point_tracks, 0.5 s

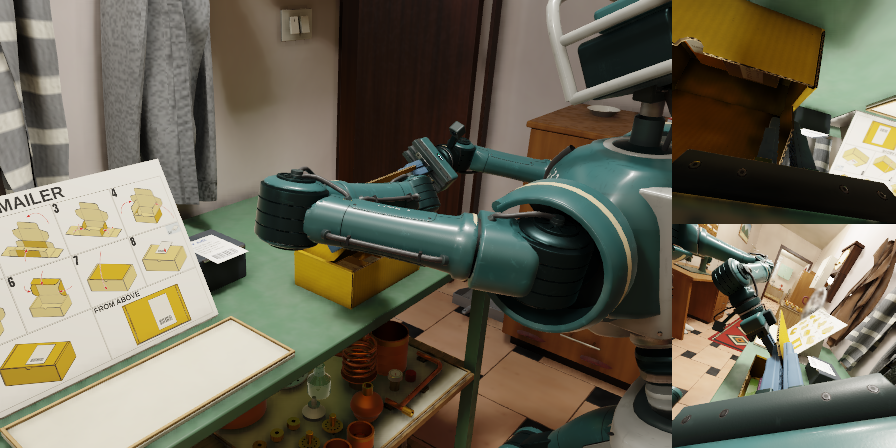R 132 -95 1240, -66 28 -70, -58 -79 23, 2. L 5 36 1168, -61 37 70, -62 32 -72, 14. Base. Camera 1359, 2 -92 -38
0: (435.5, 161.8, 1.324)
1: (405.5, 179.0, 1.237)
2: (398.8, 170.3, 1.242)
10: (380.6, 217.7, 1.085)
11: (332.0, 245.5, 1.156)
12: (343.2, 239.2, 1.180)
base: (0.000, 0.000, 0.000)

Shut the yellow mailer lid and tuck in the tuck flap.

0: (435.6, 162.1, 1.324)
1: (405.3, 178.6, 1.237)
2: (399.2, 170.8, 1.242)
10: (388.9, 210.7, 1.064)
11: (338.5, 239.6, 1.135)
12: (351.8, 232.5, 1.162)
